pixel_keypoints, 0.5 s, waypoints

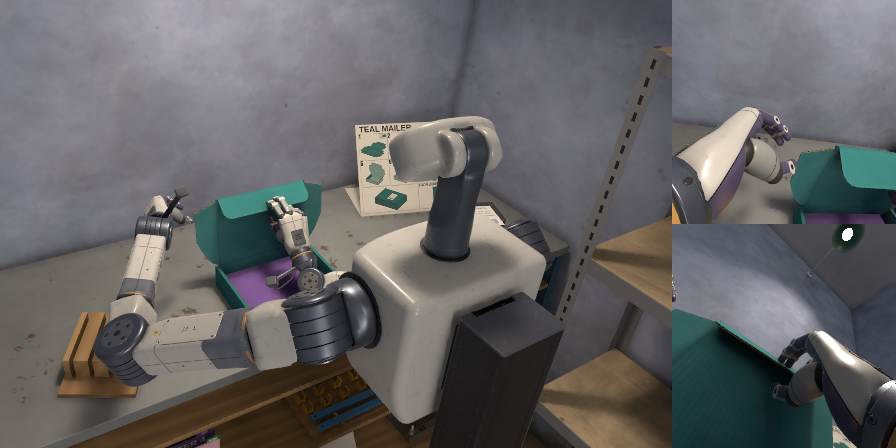R -168 -30 1631, -53 -47 70, 6 -85 -52, 32, tips 15 25 124, 22 72 125, 6 72 124, -10 40 64, -22 40 58. L -378 -24 1531, 38 14 91, 72 57 -39, 29, tips 14 -24 124, 23 -69 126, 6 -69 125, -10 -40 66, -22 -39 60. Base. Camera 1923, 8 -84 -54

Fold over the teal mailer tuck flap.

R461469478438459481438435487t500500500i501494500m500489499r500500501l500499501 L315472501354494500340475502t500500500i500501499m500500500r500500500l500500500 B500500500
